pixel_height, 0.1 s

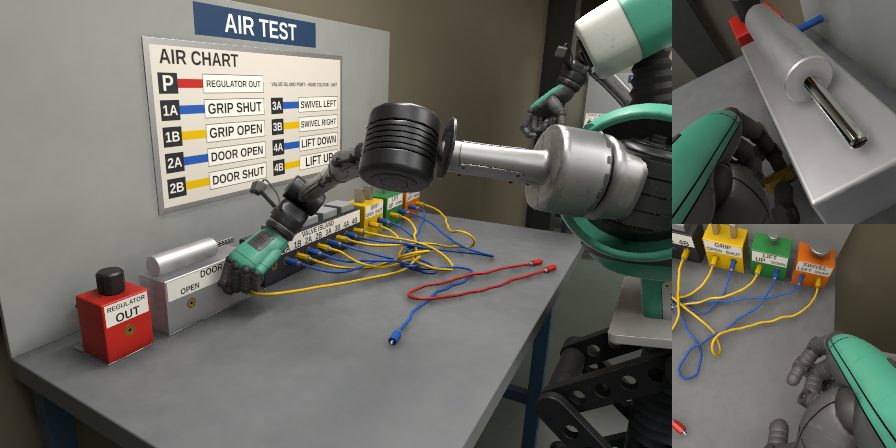R 527 121 1262, -7 90 -44, -65 29 70, 20, tips 16 22 106, 17 72 108, 6 43 74, -10 40 66, -22 40 59. L -184 372 859, -26 95 16, 60 3 80, 1, tips 16 -35 106, 19 -57 107, 6 -45 62, -10 -43 56, -22 -42 51. Base. Camera 404, 0 27 96, 100 0 0

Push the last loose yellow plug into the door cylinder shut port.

R542137283500500500501t500499500i500500500m500500500r500500500l500500500 L233291032500500500499t503478485i505522483m500500500r500501500l500500500 B500500500
